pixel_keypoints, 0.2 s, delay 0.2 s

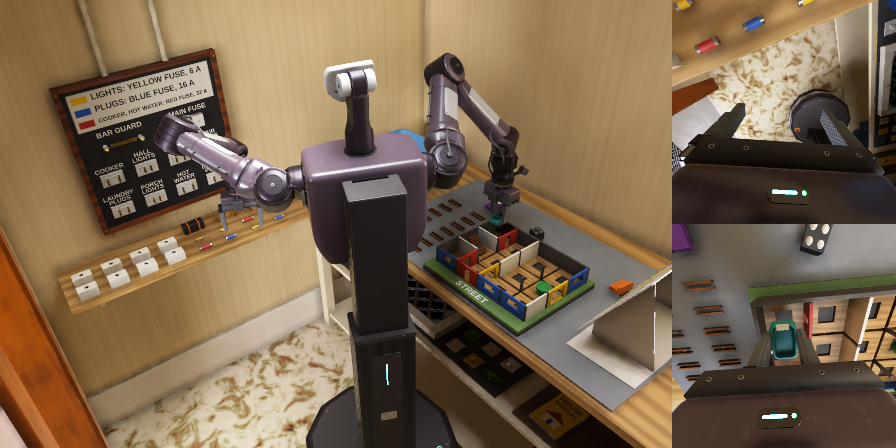R 539 -24 1863, 9 83 56, 55 43 -72, 35. L -313 -1 1908, 8 83 56, 99 -15 8, 110. Base. Camera 1189, -8 -83 -56

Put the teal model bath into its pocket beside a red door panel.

R664444502659488495663492509 L401453500 B500500500
